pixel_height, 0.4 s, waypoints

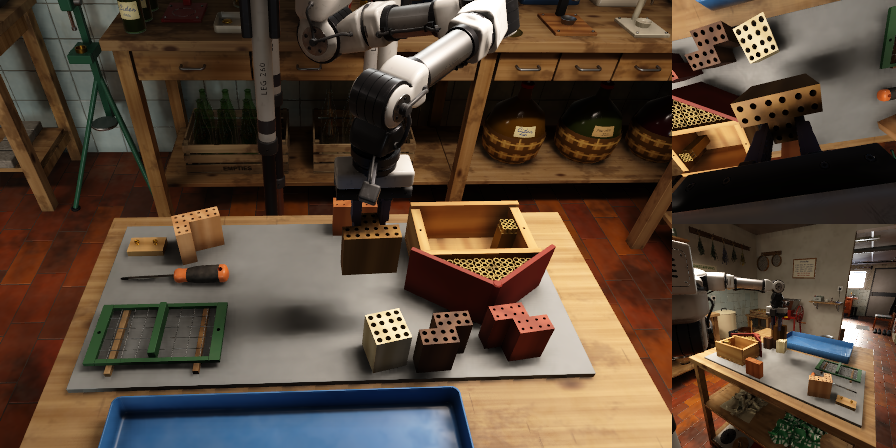R 66 547 599, 0 100 0, -100 0 -9, 28. Base. Camera 754, 2 67 74, 100 -2 0

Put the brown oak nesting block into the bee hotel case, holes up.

R451192215500505500472 B500500500
